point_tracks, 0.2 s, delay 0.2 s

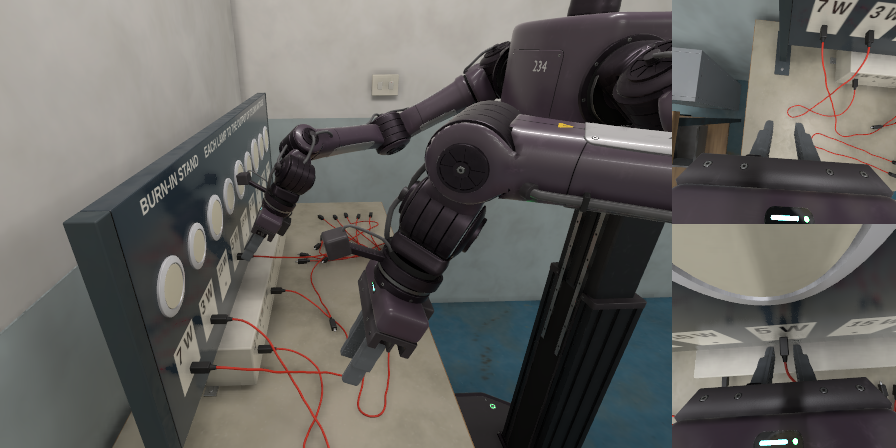R -195 60 816, -54 77 34, -4 -43 90, 26. L 20 165 439, -40 83 39, -3 -43 90, 30. Base. Camera 596, -1 -90 -43
0: (273.7, 207.8, 0.775)
1: (246.3, 255.1, 0.796)
2: (249.9, 244.9, 0.837)
10: (398.4, 283.4, 0.393)
11: (350.1, 344.5, 0.461)
12: (353.2, 376.6, 0.416)
base: (0.000, 0.000, 0.000)

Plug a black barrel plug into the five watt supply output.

0: (306.4, 199.4, 0.793)
1: (283.8, 250.6, 0.795)
2: (278.3, 241.5, 0.833)
10: (399.1, 282.7, 0.393)
11: (350.7, 343.9, 0.461)
12: (353.8, 376.0, 0.416)
